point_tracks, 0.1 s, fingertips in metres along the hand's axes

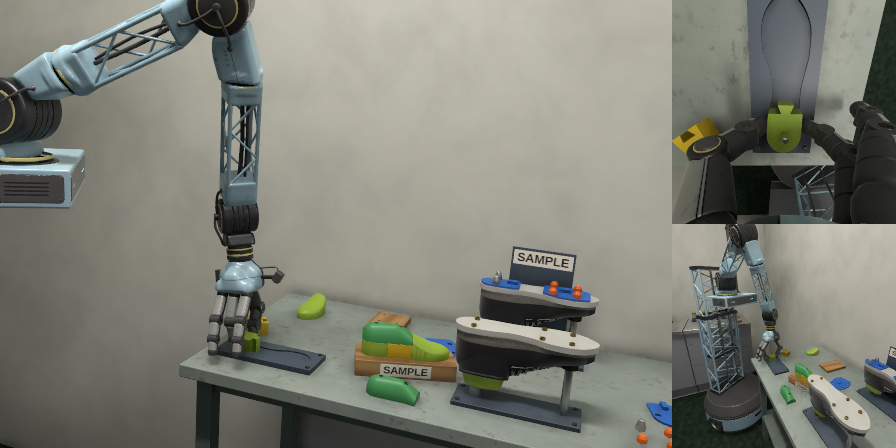R -207 254 1557, 5 99 12, -36 13 -92, 43, tips 0 -34 175, 30 95 177, 0 32 178, -30 95 177. Camera 629, 7 -98 -21
0: (241.1, 282.7, 1.543)
1: (251.2, 330.4, 1.586)
2: (238.0, 338.1, 1.528)
3 thumb: (0.000, -0.034, 0.175)
4 index: (0.030, 0.095, 0.177)
5 middle: (0.000, 0.032, 0.178)
6 ring: (-0.030, 0.095, 0.177)

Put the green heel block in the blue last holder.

0: (241.2, 282.7, 1.542)
1: (251.7, 330.1, 1.588)
2: (237.6, 338.3, 1.526)
3 thumb: (0.000, -0.038, 0.175)
4 index: (0.030, 0.096, 0.176)
5 middle: (0.000, 0.035, 0.178)
6 ring: (-0.030, 0.096, 0.176)
